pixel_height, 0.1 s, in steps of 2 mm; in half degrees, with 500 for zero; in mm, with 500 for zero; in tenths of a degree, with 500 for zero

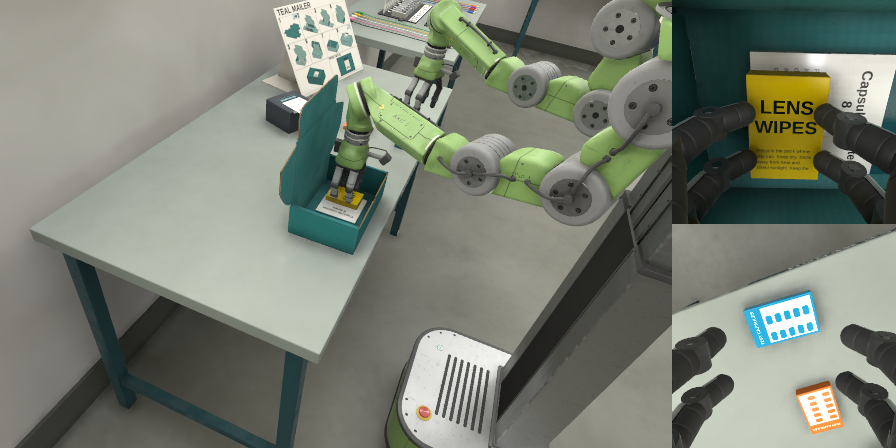R 332 565 1249, 0 100 0, -64 0 -77, 75, tips 19 -46 147, 18 45 146, -18 45 147, -18 -45 147. L 116 666 914, -1 100 0, -35 0 -94, 37, tips 18 27 146, 18 -27 145, -18 -27 145, -18 29 145. Base. Camera 1506, 9 65 76, 99 -13 0

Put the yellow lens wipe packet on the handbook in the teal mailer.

R419104470500500500501t500500500i500500500m500501500r500499500 L345189420500500500497t500501499i500501500m500501500r500496500 B500500500
